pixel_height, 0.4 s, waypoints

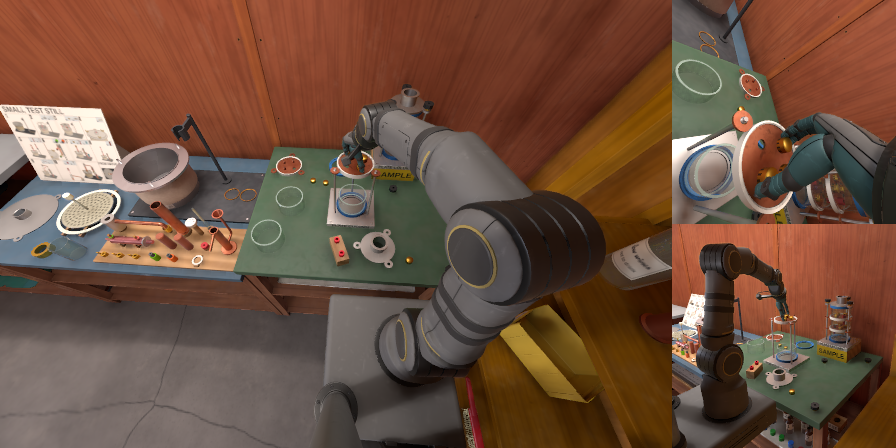R 54 435 494, 17 98 10, -45 -1 89, 67, tips 13 0 105, 18 79 106, 3 80 106. Base. Camera 667, 0 84 54, 100 0 0

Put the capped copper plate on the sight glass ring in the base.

R352179154500500499485t499517501i499490501m500493500 B500500500
